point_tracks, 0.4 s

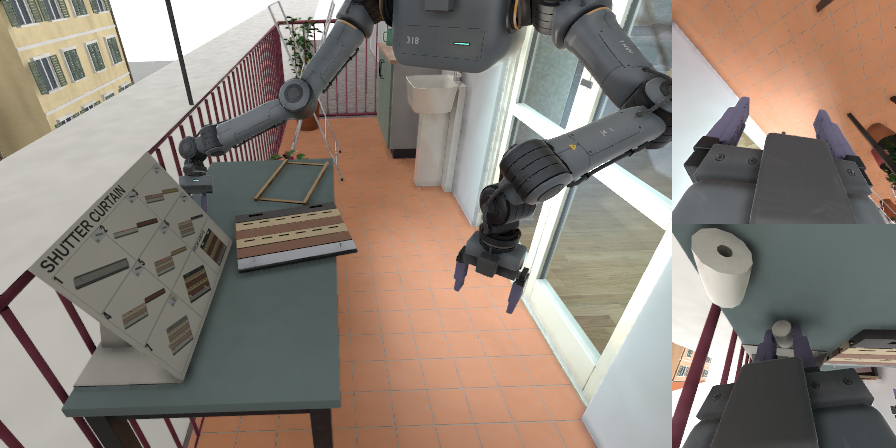R -423 -23 1191, 7 100 -4, 94 -6 33, 26. L 294 137 768, 3 84 54, -79 -32 53, 94. Base. Camera 639, -3 -84 -54
0: (194.6, 176.7, 1.196)
1: (188.9, 216.0, 1.183)
2: (204.7, 215.2, 1.199)
10: (495.8, 243.3, 0.703)
11: (456.5, 281.1, 0.799)
12: (513.6, 304.9, 0.738)
base: (0.000, 0.000, 0.000)

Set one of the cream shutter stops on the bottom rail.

0: (194.4, 173.1, 1.190)
1: (193.3, 212.2, 1.182)
2: (200.2, 211.9, 1.188)
